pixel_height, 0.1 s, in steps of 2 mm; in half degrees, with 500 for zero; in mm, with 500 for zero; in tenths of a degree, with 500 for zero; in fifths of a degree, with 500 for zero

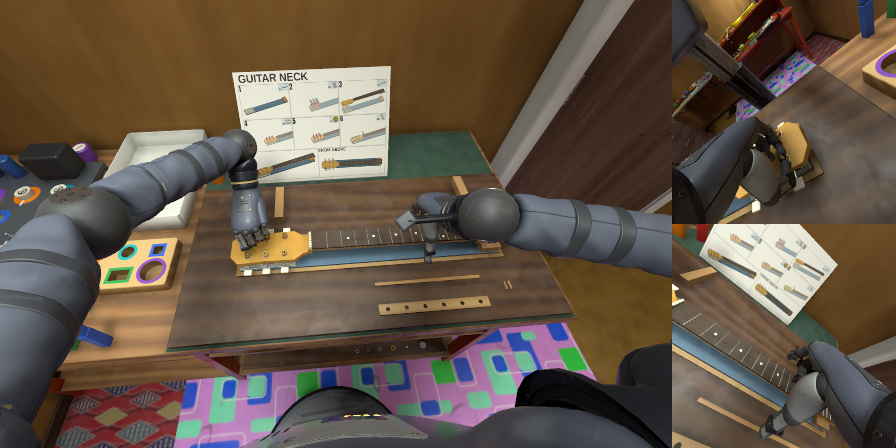R 176 498 337, -1 100 0, -8 0 100, 73, tips 15 -13 123, 15 106 123, 6 44 74, -10 40 66, -22 39 59. L -206 587 377, 1 100 -2, -11 3 99, 2, tips 19 -34 106, 18 -57 108, 7 -44 69, -10 -41 62, -21 -40 56. Base. Head -9 54. Camera 1492, 0 81 59, 100 0 0

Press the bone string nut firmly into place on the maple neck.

R420232497t500500500i500500500m500500500r500500500l500500499 L250240452500518501498t499491495i502510495m500500499r500500500l500500500
